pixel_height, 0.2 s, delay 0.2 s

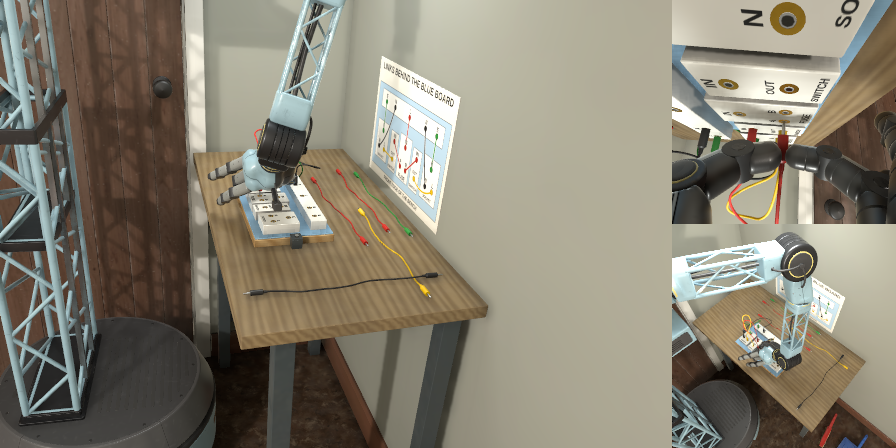R -141 539 1270, -23 64 73, -95 2 -31, 2, tips 0 -14 159, 30 94 177, 0 11 160, -30 108 170. Camera 616, 4 44 90, 100 -8 0

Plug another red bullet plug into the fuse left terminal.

R259187070500500500498t500516489m500478485r500500499
